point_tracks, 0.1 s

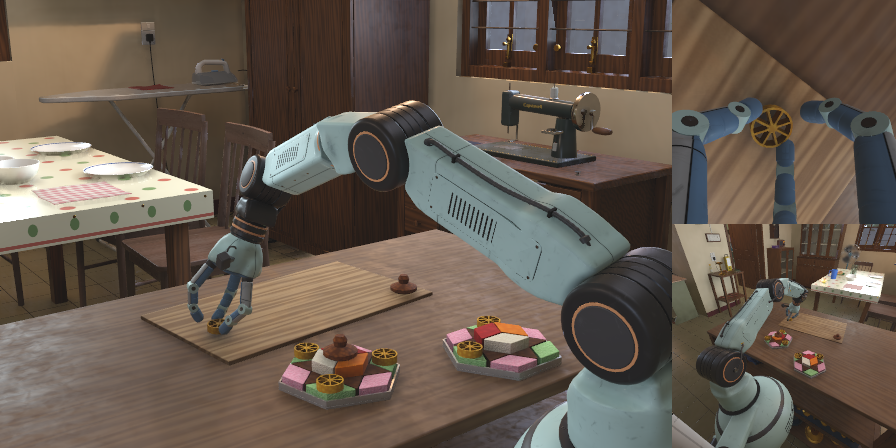R -208 160 1425, -37 92 9, -72 -35 60, 39, tips 0 -30 146, 21 12 145, -24 15 146. Base. Camera 551, -1 -97 -25
0: (238.2, 252.5, 1.414)
1: (223.7, 324.9, 1.408)
2: (201.7, 310.3, 1.443)
3: (0.000, -0.030, 0.146)
4: (0.021, 0.012, 0.145)
5: (-0.024, 0.015, 0.146)
base: (0.000, 0.000, 0.000)

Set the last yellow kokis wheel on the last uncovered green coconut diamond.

0: (245.6, 237.4, 1.405)
1: (227.9, 308.2, 1.403)
2: (211.6, 297.8, 1.429)
3: (0.000, -0.025, 0.145)
5: (-0.019, 0.011, 0.145)
